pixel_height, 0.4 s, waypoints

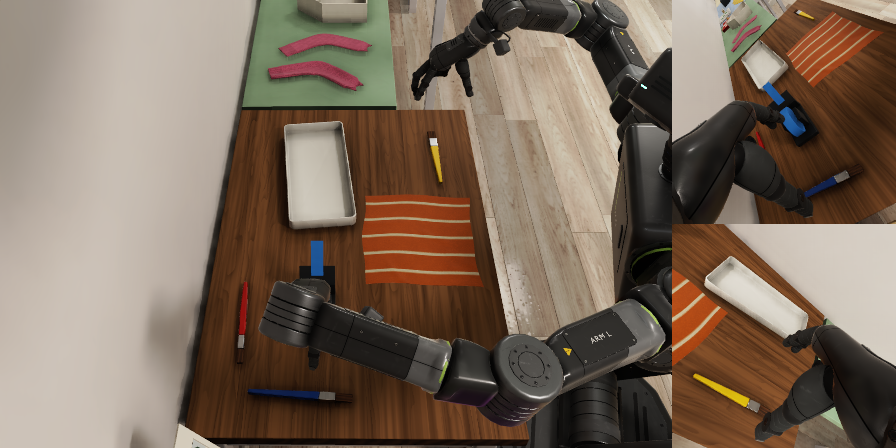R 231 882 1208, 0 100 0, -100 0 -2, 96, tips 15 -12 123, 24 105 124, 6 106 125, -10 40 66, -21 39 60. L -41 881 579, 0 100 0, -8 0 -100, 96, tips 15 12 123, 23 -106 124, 6 -106 125, -10 -40 66, -22 -39 60. Base. Camera 1078, -1 74 68, 100 1 0

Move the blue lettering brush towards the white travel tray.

R441100173500500500485t500511501i500485501m500488500r500500500l500500500 L313338173500500500485t500489501i501515501m500512500r500500500l500500500 B500500500
